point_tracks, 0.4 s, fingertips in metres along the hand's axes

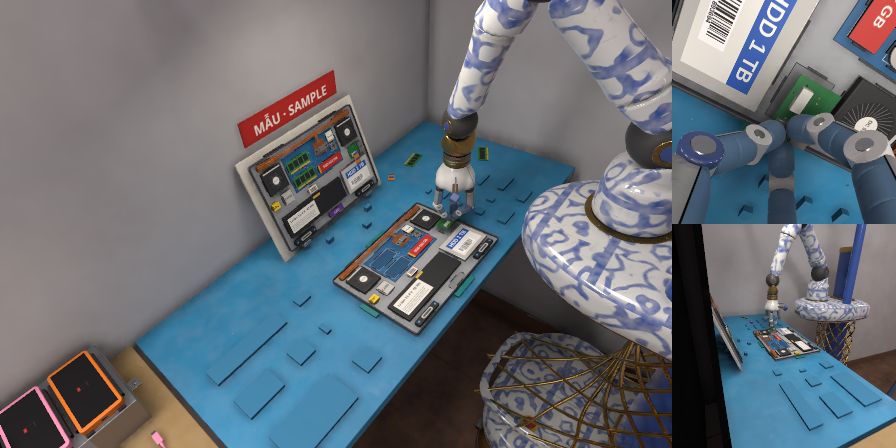R 286 -28 1076, 12 74 66, -74 -38 56, 4, tips 0 -8 146, 11 5 147, -10 4 147. Base. Camera 775, -12 -73 -67
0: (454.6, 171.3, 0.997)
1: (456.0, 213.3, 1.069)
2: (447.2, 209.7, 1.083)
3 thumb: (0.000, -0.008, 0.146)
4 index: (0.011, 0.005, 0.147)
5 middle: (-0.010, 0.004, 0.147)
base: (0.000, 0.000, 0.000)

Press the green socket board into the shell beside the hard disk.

0: (455.2, 172.6, 0.996)
1: (456.0, 214.3, 1.069)
2: (448.8, 211.4, 1.080)
3 thumb: (0.000, -0.005, 0.144)
4 index: (0.004, 0.003, 0.144)
5 middle: (-0.004, 0.003, 0.144)
